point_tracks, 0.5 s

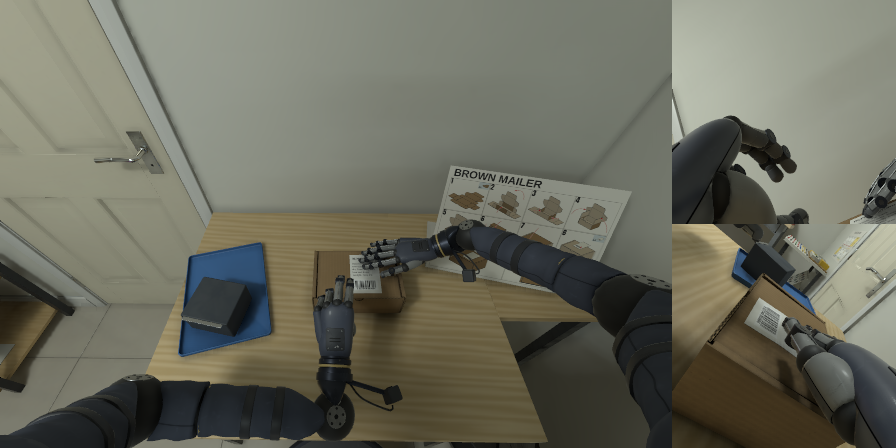R 159 136 771, -31 63 71, -95 -23 -21, 25, tips 56 104 75, 27 142 99, 3 146 109, -17 142 100, -40 123 86. L 22 147 610, 10 -41 91, 7 91 40, 32, tips 16 -23 124, 24 -70 125, 6 -70 125, -10 -40 66, -21 -39 59. Base. Head 0 48. Camera 716, 0 -67 -74
0: (415.5, 247.8, 0.686)
1: (400.6, 274.3, 0.776)
2: (385.5, 271.1, 0.767)
3: (0.056, 0.104, 0.075)
4: (0.027, 0.142, 0.099)
5: (0.003, 0.146, 0.109)
6: (-0.017, 0.142, 0.100)
7: (-0.040, 0.123, 0.086)
10: (340.9, 333.2, 0.501)
11: (346.0, 300.7, 0.620)
12: (344.7, 280.9, 0.600)
13: (0.016, -0.023, 0.124)
14: (0.024, -0.070, 0.125)
15: (0.006, -0.070, 0.125)
16: (-0.010, -0.040, 0.066)
17: (-0.021, -0.039, 0.059)
base: (0.000, 0.000, 0.000)
head: (-0.002, 0.836)

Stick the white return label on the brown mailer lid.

0: (414.9, 258.6, 0.689)
1: (400.2, 283.9, 0.779)
2: (384.9, 280.8, 0.769)
4: (0.027, 0.144, 0.096)
5: (0.005, 0.148, 0.108)
6: (-0.018, 0.145, 0.097)
7: (-0.040, 0.123, 0.085)
10: (292.0, 312.9, 0.491)
11: (317.8, 302.6, 0.607)
12: (318.2, 279.0, 0.602)
13: (0.015, -0.023, 0.124)
14: (0.024, -0.069, 0.126)
16: (-0.010, -0.040, 0.065)
head: (-0.004, 0.838)
